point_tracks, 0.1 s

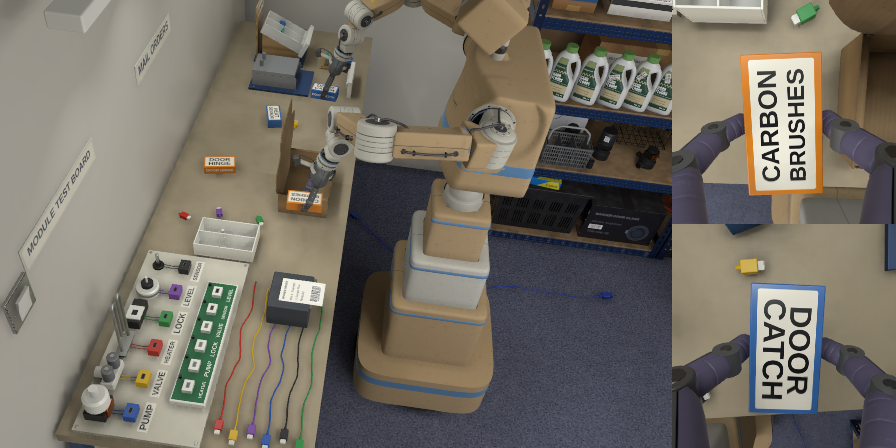R -37 -464 2313, -38 63 68, 22 -65 73, 44, tips 0 -30 146, 0 31 146. L -88 -69 1899, -41 64 65, 5 -70 71, 49, tips 0 33 146, 0 -33 147. Base. Camera 1428, 8 -71 -70
0: (337.3, 62.2, 2.232)
1: (322.1, 94.4, 2.289)
2: (326.4, 85.2, 2.336)
3: (0.000, -0.030, 0.146)
4: (0.000, 0.031, 0.146)
10: (320.8, 169.9, 1.820)
11: (305.1, 190.7, 1.923)
12: (303.2, 207.1, 1.874)
13: (0.000, 0.033, 0.146)
14: (0.000, -0.033, 0.147)
base: (0.000, 0.000, 0.000)

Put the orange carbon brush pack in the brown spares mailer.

0: (340.4, 70.2, 2.197)
1: (325.2, 101.5, 2.260)
2: (327.9, 93.9, 2.296)
3: (0.000, -0.020, 0.144)
4: (0.000, 0.018, 0.143)
10: (323.3, 160.1, 1.860)
11: (308.0, 182.5, 1.959)
12: (306.0, 194.8, 1.920)
13: (0.000, 0.023, 0.144)
14: (0.000, -0.019, 0.144)
